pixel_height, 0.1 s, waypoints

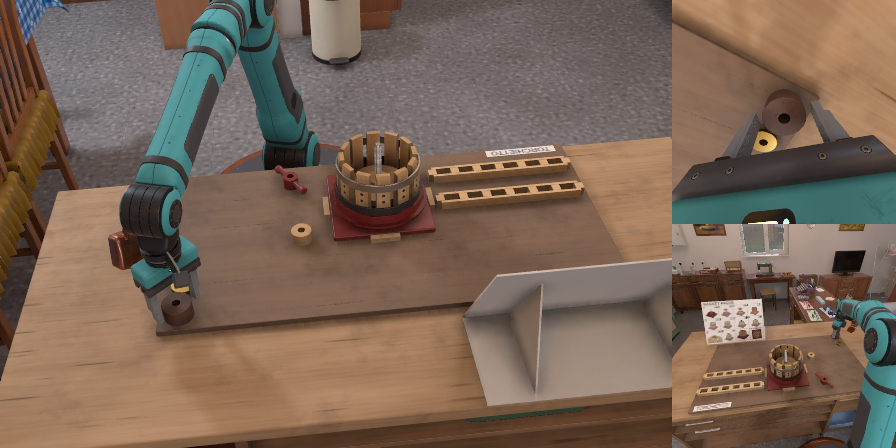R -338 1005 927, 0 100 0, -71 0 -71, 72. Camera 1049, -3 66 75, 100 4 0

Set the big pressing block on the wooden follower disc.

R175303046500500500473
